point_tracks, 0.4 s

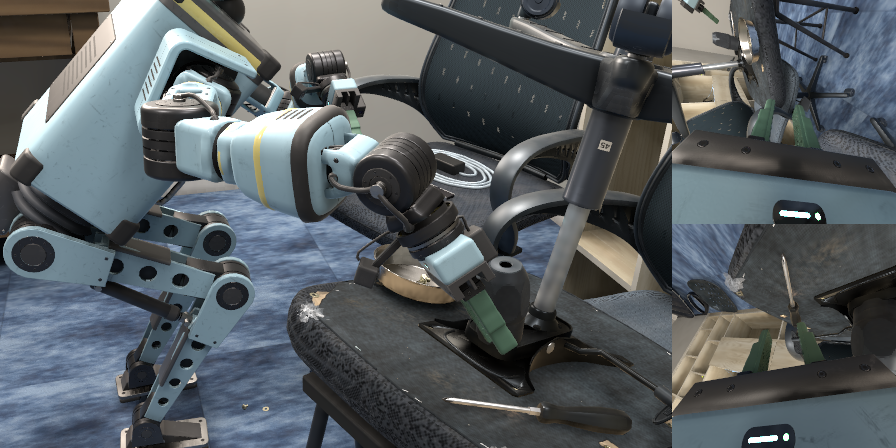R 174 120 813, 54 83 15, -10 -12 99, 37. L 38 -154 1446, 29 81 -51, -17 57 81, 26. Camera 1227, 1 -90 -44
0: (438.2, 242.2, 0.794)
1: (504.1, 340.5, 0.785)
2: (487.8, 326.6, 0.841)
10: (336.8, 97.7, 1.507)
11: (352.4, 150.7, 1.464)
12: (357.0, 135.0, 1.427)

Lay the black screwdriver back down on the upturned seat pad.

0: (362.4, 190.8, 0.775)
1: (428.9, 289.9, 0.775)
2: (418.6, 274.0, 0.830)
10: (336.7, 97.7, 1.507)
11: (352.3, 150.7, 1.464)
12: (356.9, 135.0, 1.427)
